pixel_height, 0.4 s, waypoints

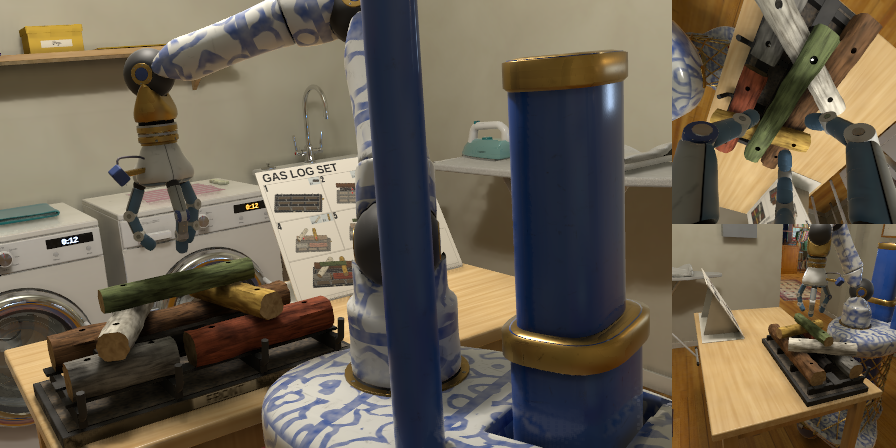R -272 226 1097, 0 100 0, -51 0 86, 57, tips 0 -40 147, 29 19 146, -30 19 146. Base. Camera 452, -2 20 98, 100 9 0

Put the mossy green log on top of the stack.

R178198290500500499515t500496500i509504501m492503501 B500500500
